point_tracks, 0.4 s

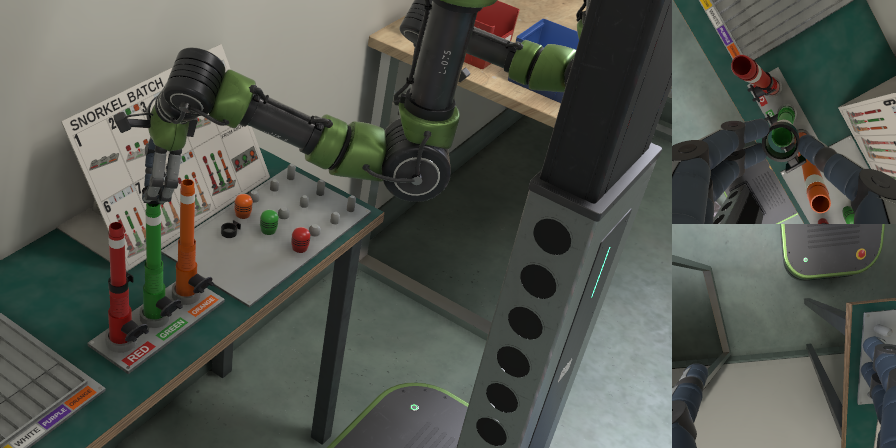R 186 -241 2022, -10 78 61, -59 44 -67, 126, tips 0 -75 146, 12 74 147, -12 74 147. L -291 -58 1538, -30 82 48, -33 -56 76, 24, tips 0 20 145, 12 -21 146, -12 -21 147. Base. Camera 1984, 10 -78 -62
0: (433.6, 56.6, 1.948)
1: (442.2, 95.3, 2.071)
2: (404.9, 120.7, 1.973)
3: (0.000, -0.075, 0.146)
4: (0.012, 0.074, 0.147)
5: (-0.012, 0.074, 0.147)
10: (168.2, 120.6, 1.480)
11: (149.4, 179.2, 1.555)
12: (154.4, 194.0, 1.521)
13: (0.000, 0.020, 0.145)
14: (0.012, -0.021, 0.146)
15: (-0.012, -0.021, 0.147)
base: (0.000, 0.000, 0.000)

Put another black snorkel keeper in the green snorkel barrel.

10: (168.6, 126.6, 1.486)
11: (151.5, 187.0, 1.556)
12: (153.5, 196.9, 1.533)
13: (0.000, 0.013, 0.143)
14: (0.012, -0.016, 0.145)
15: (-0.012, -0.014, 0.145)
